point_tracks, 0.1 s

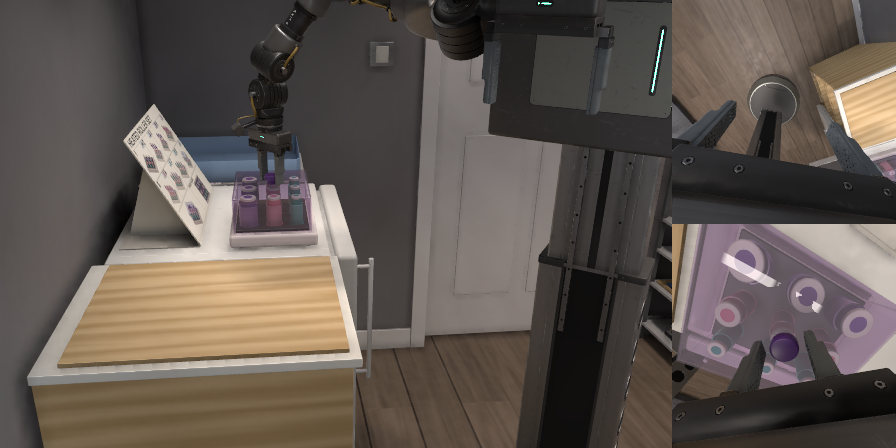R -160 -116 1612, 0 93 37, -72 -26 65, 48. L 240 -149 766, 0 93 37, -85 -19 49, 110. Base. Camera 622, 0 -93 -37
0: (268.7, 128.7, 1.568)
1: (279.6, 179.2, 1.590)
2: (261.7, 173.4, 1.634)
10: (551.1, -11.5, 0.722)
11: (485.7, 91.5, 0.798)
12: (596.4, 102.3, 0.734)
base: (0.000, 0.000, 0.000)

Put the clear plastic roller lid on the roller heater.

0: (268.5, 126.1, 1.565)
1: (279.4, 176.6, 1.587)
2: (261.5, 171.0, 1.631)
10: (551.3, -11.5, 0.722)
11: (485.8, 91.5, 0.798)
12: (596.6, 102.4, 0.734)
